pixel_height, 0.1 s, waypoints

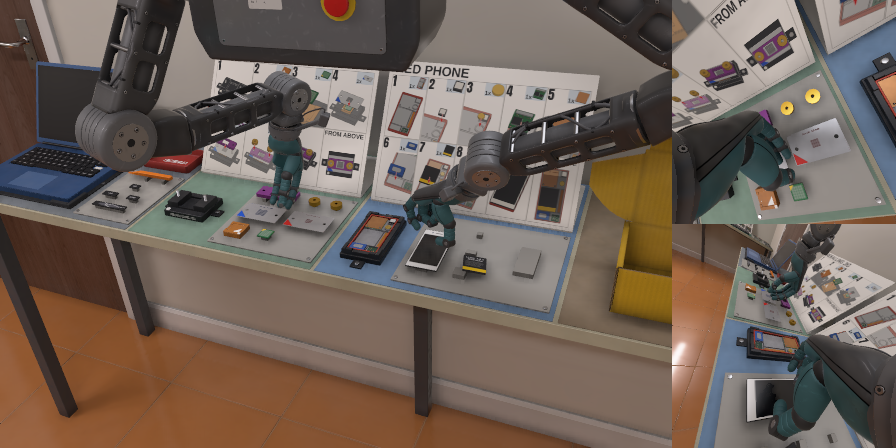R 118 695 1024, -8 100 -3, -57 -2 82, 29, tips 16 16 107, 16 78 107, 6 43 74, -10 40 66. L -156 689 1183, -25 77 -59, -6 -62 -79, 15, tips 15 -32 124, 21 -62 126, 4 -62 125, -12 -63 122. Camera 743, -4 54 84, 100 7 0

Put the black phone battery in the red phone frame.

R450242043497462504501t500500500i500499500m500501500r500500500 L283200054499499500501t500501500i500500499m500500500r500500500
